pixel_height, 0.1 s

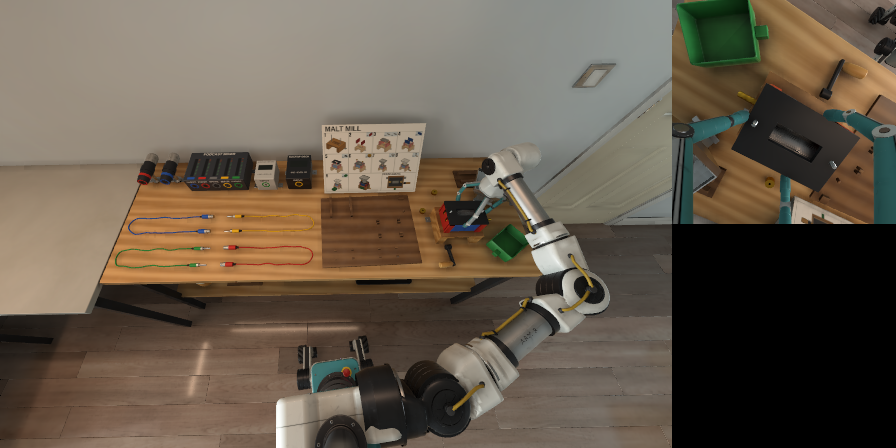R 511 840 498, -1 100 -1, -100 -1 -1, 114, tips 0 -60 199, 56 35 200, -55 34 199. Base. Camera 979, -1 88 47, 100 1 0

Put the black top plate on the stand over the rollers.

R469212134500499500485t500511500i474491500m526490499 B500500500
